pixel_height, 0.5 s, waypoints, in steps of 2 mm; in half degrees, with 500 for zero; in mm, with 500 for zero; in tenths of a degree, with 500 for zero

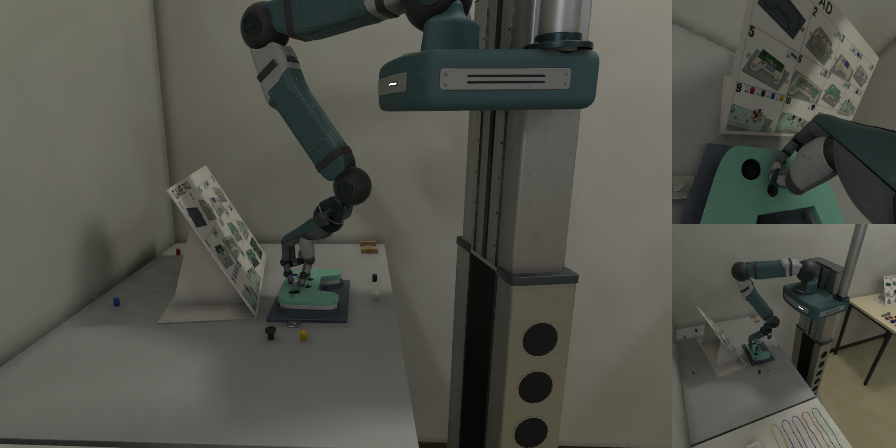R -88 342 948, -9 99 -11, -81 0 58, 4, tips 15 33 124, 16 61 125, 7 44 63. Base. Camera 1178, 0 23 97, 100 1 0

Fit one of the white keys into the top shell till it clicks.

R295273423500500500501t500499500i499501500m500499507 B500500500
